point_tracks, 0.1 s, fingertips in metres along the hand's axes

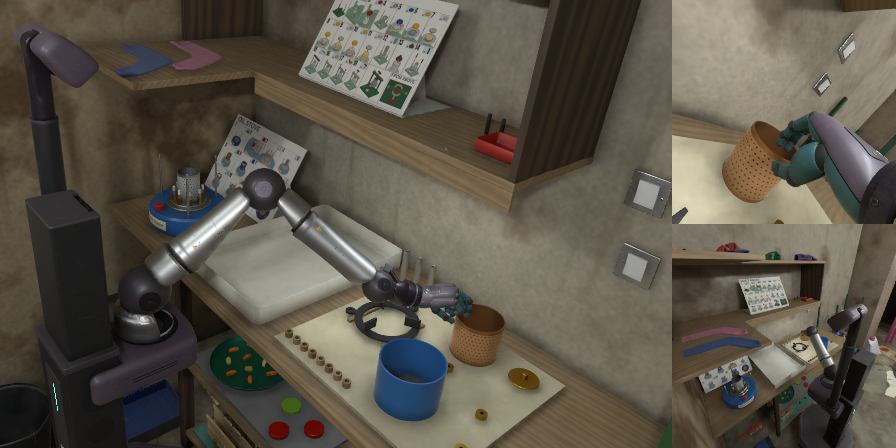R 303 228 1524, 54 71 46, 84 -52 -17, 22, tips 15 28 124, 24 65 126, 6 66 126, -10 40 66, -21 39 60. Base. Camera 1008, 9 -88 -46
0: (434.2, 282.2, 1.470)
1: (449.0, 318.4, 1.528)
2: (463.6, 310.0, 1.521)
3 thumb: (0.015, 0.028, 0.124)
4 index: (0.024, 0.065, 0.126)
5 middle: (0.006, 0.066, 0.126)
6 ring: (-0.010, 0.040, 0.066)
7 little: (-0.021, 0.039, 0.060)
base: (0.000, 0.000, 0.000)

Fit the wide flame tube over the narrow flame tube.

0: (433.2, 287.5, 1.476)
1: (448.0, 323.3, 1.535)
2: (462.6, 314.9, 1.527)
3 thumb: (0.015, 0.028, 0.125)
4 index: (0.023, 0.066, 0.126)
7 little: (-0.022, 0.039, 0.060)
